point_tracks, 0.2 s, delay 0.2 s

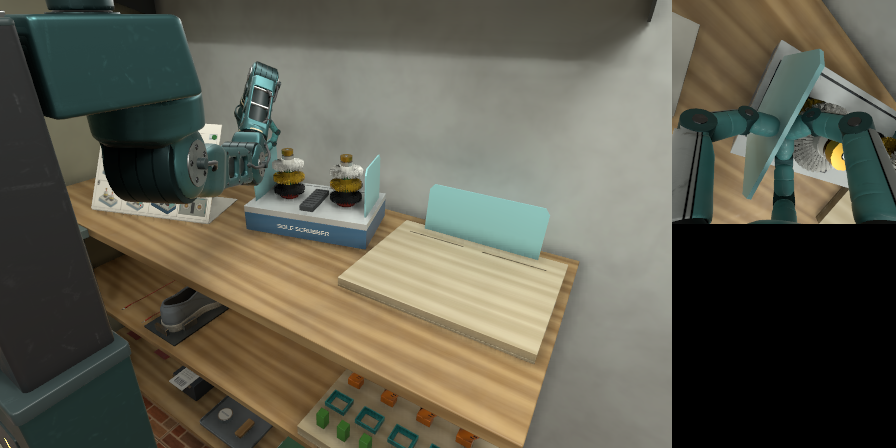R -202 -208 1202, 19 68 71, 93 11 -35, 1, tips 0 -13 136, 6 3 136, -6 3 136. Base. Camera 1366, 0 -89 -45
0: (252.0, 115.9, 1.117)
1: (262.4, 151.2, 1.206)
2: (268.7, 151.6, 1.199)
3: (0.000, -0.013, 0.136)
4: (0.006, 0.003, 0.136)
5: (-0.006, 0.003, 0.136)
base: (0.000, 0.000, 0.000)

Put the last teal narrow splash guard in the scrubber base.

0: (252.8, 116.7, 1.124)
1: (262.0, 153.4, 1.208)
2: (268.0, 153.8, 1.201)
3: (0.000, -0.001, 0.127)
4: (-0.011, -0.006, 0.120)
5: (0.011, -0.006, 0.121)
